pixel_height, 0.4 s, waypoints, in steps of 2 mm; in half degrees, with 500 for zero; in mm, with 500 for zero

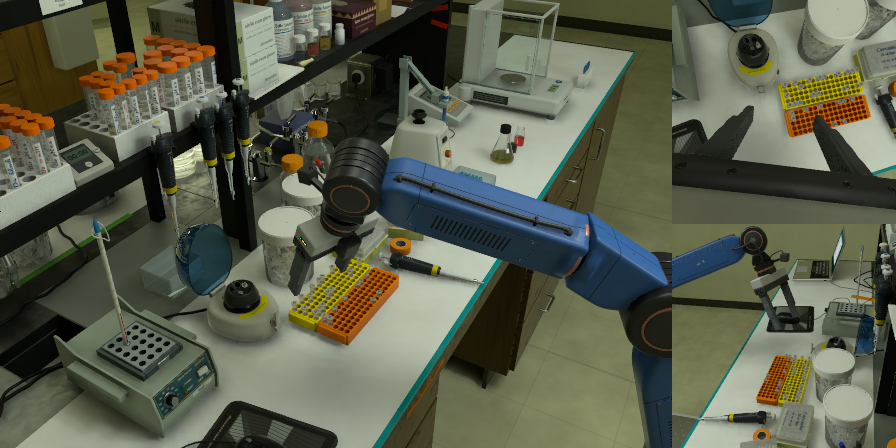R -40 692 899, -23 91 35, 80 -3 60, 90. Camera 1772, -1 55 84, 100 1 0

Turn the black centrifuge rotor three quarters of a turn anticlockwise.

R248276528512512511500
